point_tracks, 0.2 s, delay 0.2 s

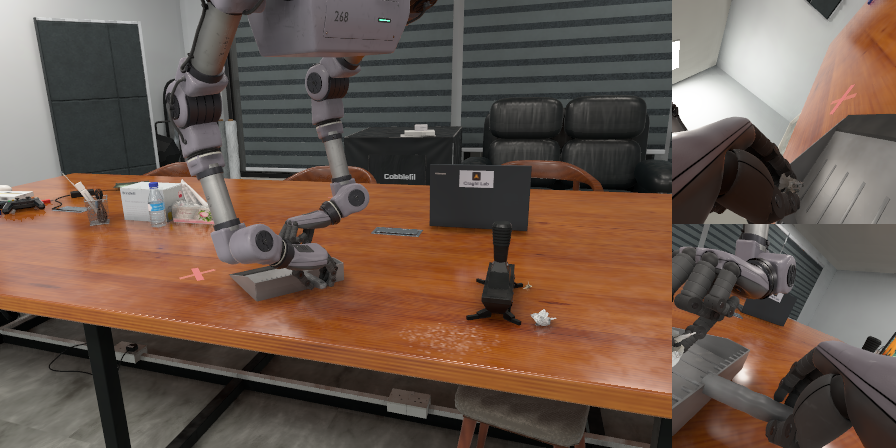R -45 132 1203, 24 77 60, 80 -50 33, 20, tips 16 29 124, 22 64 125, 5 65 125, -12 62 122, -31 60 109. L -119 81 1314, -33 94 -7, 91 33 24, 8, tips 15 -34 125, 21 -57 126, 5 -57 126, -11 -40 65, -27 -38 58. Base. Camera 1257, -4 -96 -27
0: (301.9, 241.2, 1.131)
1: (308.9, 284.1, 1.196)
2: (322.8, 274.9, 1.209)
3: (0.016, 0.029, 0.124)
4: (0.022, 0.064, 0.125)
5: (0.005, 0.065, 0.125)
6: (-0.012, 0.062, 0.122)
7: (-0.031, 0.060, 0.109)
10: (304.1, 210.5, 1.322)
11: (293.6, 256.4, 1.318)
12: (283.3, 252.9, 1.311)
13: (0.015, -0.034, 0.125)
14: (0.021, -0.057, 0.126)
15: (0.005, -0.057, 0.126)
16: (-0.011, -0.040, 0.065)
17: (-0.027, -0.038, 0.058)
base: (0.000, 0.000, 0.000)

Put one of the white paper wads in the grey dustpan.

0: (301.8, 241.2, 1.131)
1: (311.6, 282.4, 1.199)
2: (320.4, 276.6, 1.207)
3: (0.017, 0.041, 0.121)
4: (0.021, 0.058, 0.123)
5: (0.005, 0.063, 0.125)
6: (-0.012, 0.057, 0.120)
10: (283.9, 227.1, 1.311)
11: (276.9, 274.1, 1.302)
12: (269.1, 272.3, 1.300)
13: (0.015, -0.038, 0.124)
14: (0.021, -0.055, 0.125)
15: (0.005, -0.056, 0.125)
16: (-0.011, -0.040, 0.064)
